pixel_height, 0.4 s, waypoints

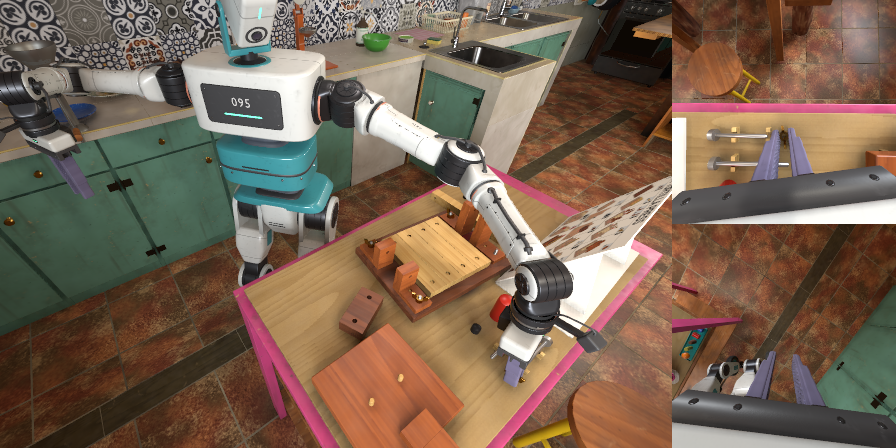R -649 503 664, 0 100 0, -87 0 49, 30. L 363 649 265, 15 98 -15, -71 0 -70, 16. Base. Camera 678, 1 68 73, 100 -1 0

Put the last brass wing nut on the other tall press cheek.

R082190176500500500500 L520353090499457509484 B500500500
